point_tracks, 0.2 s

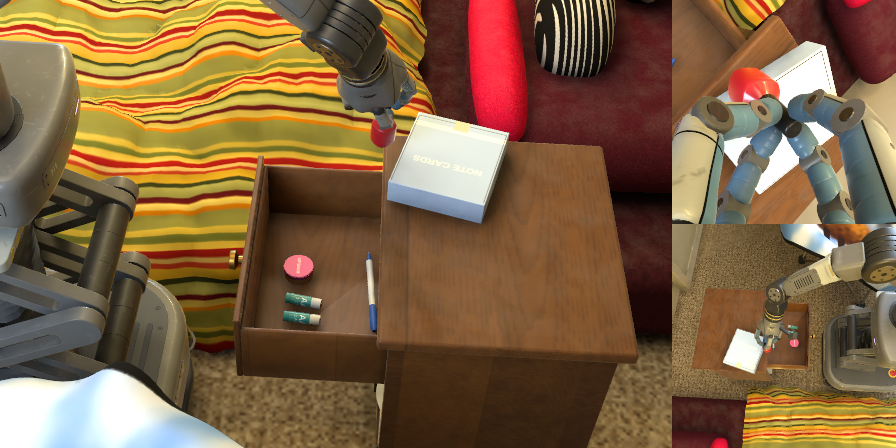R 64 -153 1340, 24 26 94, 96 -21 -19, 9, tips 0 -11 122, 13 0 124, 0 12 123, -11 0 123. Camera 1126, 2 -69 -73
0: (364.6, 66.7, 1.228)
1: (373.6, 106.4, 1.343)
2: (395.8, 101.1, 1.338)
3: (0.000, -0.011, 0.122)
4: (0.013, 0.000, 0.124)
5: (0.000, 0.012, 0.123)
6: (-0.011, 0.000, 0.123)

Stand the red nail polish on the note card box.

0: (397.7, 62.5, 1.233)
1: (413.4, 105.9, 1.344)
2: (428.6, 103.6, 1.339)
3: (0.000, -0.005, 0.120)
4: (0.000, 0.000, 0.117)
5: (0.000, 0.000, 0.117)
6: (-0.002, 0.001, 0.118)
